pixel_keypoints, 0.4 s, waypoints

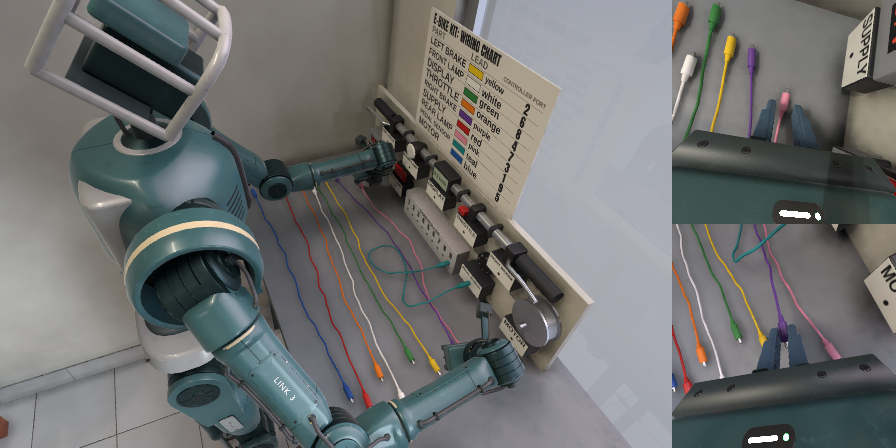R 258 269 939, -7 19 98, 99 -10 9, 12. L 84 -139 1381, -21 21 96, 93 -24 26, 24. Base. Camera 908, 0 -71 -70

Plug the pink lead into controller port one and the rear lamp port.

R645711520611705513620701516 L537413500 B500500500
